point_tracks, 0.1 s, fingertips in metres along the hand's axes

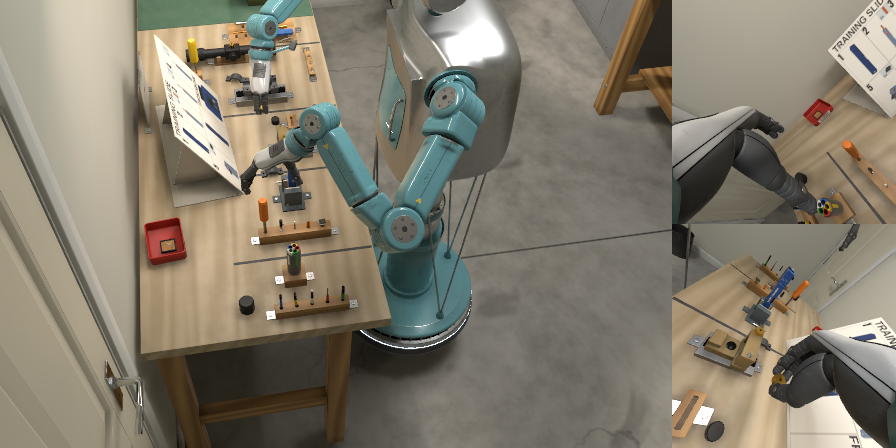R -206 -335 2083, -2 61 79, -14 78 -61, 12, tips 16 33 124, 24 60 125, 6 60 125. L -142 -92 1653, -2 62 78, 99 -11 12, 96, tips 15 12 123, 21 -106 124, 4 -106 125. Base. Camera 2375, 2 -62 -78
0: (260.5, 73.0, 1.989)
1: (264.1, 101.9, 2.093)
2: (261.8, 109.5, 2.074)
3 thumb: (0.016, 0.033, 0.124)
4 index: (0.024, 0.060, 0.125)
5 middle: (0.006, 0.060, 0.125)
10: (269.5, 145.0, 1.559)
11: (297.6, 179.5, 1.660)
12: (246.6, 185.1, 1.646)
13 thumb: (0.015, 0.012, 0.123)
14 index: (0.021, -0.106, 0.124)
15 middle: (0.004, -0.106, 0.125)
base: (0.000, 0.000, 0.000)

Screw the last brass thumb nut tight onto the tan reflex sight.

0: (264.3, 73.6, 1.980)
1: (265.6, 104.1, 2.080)
2: (267.4, 108.7, 2.069)
3 thumb: (0.016, 0.045, 0.120)
4 index: (0.023, 0.054, 0.123)
5 middle: (0.006, 0.053, 0.122)
10: (269.4, 145.0, 1.559)
11: (297.5, 179.5, 1.660)
12: (246.5, 185.1, 1.646)
